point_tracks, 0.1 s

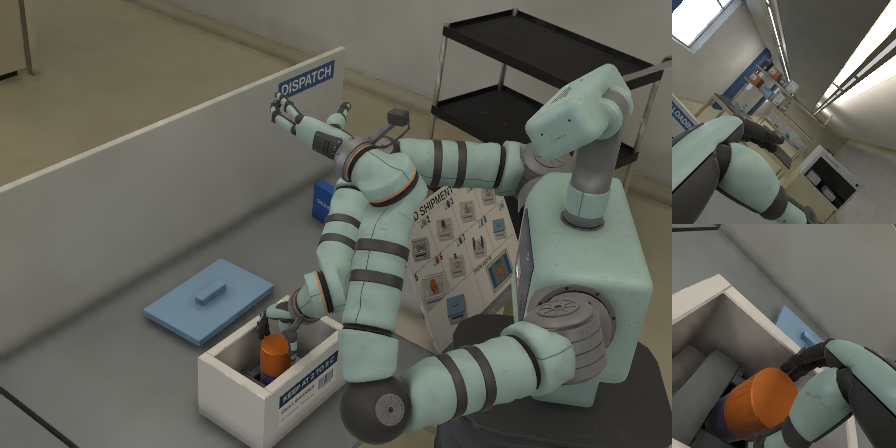R -108 223 1582, -8 84 54, -69 -44 58, 68, tips 11 0 104, 18 81 105, 3 81 105. L -34 -175 1245, -9 -61 78, 98 8 18, 81, tips 13 10 103, 18 -89 104, 3 -89 105. Base. Camera 2036, 7 -84 -54
0: (279.7, 292.3, 1.517)
1: (292.5, 356.3, 1.557)
2: (261.7, 331.5, 1.607)
3: (0.011, 0.000, 0.104)
4: (0.018, 0.081, 0.105)
5: (0.003, 0.081, 0.105)
10: (318.2, 147.6, 1.151)
11: (345.4, 106.5, 1.254)
12: (277.4, 99.1, 1.236)
13: (0.013, 0.010, 0.103)
14: (0.018, -0.089, 0.104)
15: (0.003, -0.089, 0.105)
base: (0.000, 0.000, 0.000)

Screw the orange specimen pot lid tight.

0: (279.7, 291.4, 1.517)
1: (296.4, 354.9, 1.558)
2: (258.1, 331.1, 1.606)
3: (0.012, -0.005, 0.104)
4: (0.018, 0.083, 0.105)
5: (0.003, 0.083, 0.105)
10: (317.9, 147.8, 1.151)
11: (345.2, 106.6, 1.255)
12: (277.1, 99.3, 1.236)
